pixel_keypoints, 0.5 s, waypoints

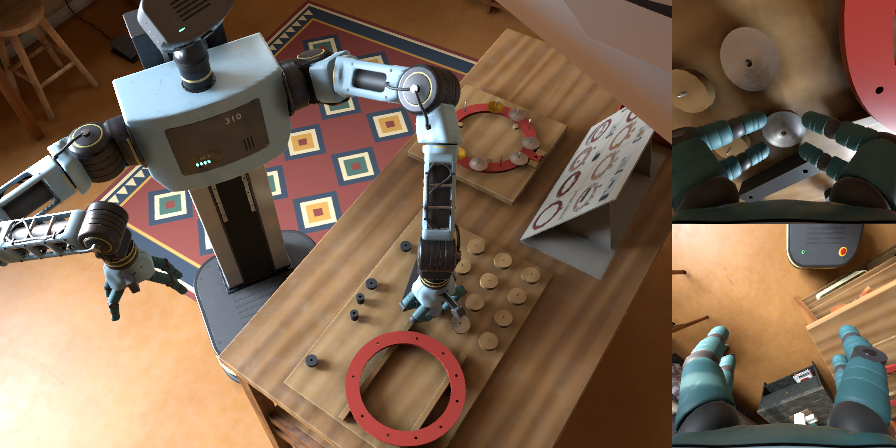R -363 134 1211, 7 58 81, 92 -36 18, 112, tips 19 -66 131, 19 66 131, -19 66 131, -19 -66 131. L 208 185 1374, 8 58 81, -85 46 -24, 30, tips 19 23 109, 19 -23 109, -19 -23 109, -19 23 109. Base. Camera 1248, -7 -58 -81

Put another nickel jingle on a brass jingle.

R290553500277623500344584500t500500500r500500500 L597584501588631503600620500t500493500i500507500m500507500r500493500 B500500500
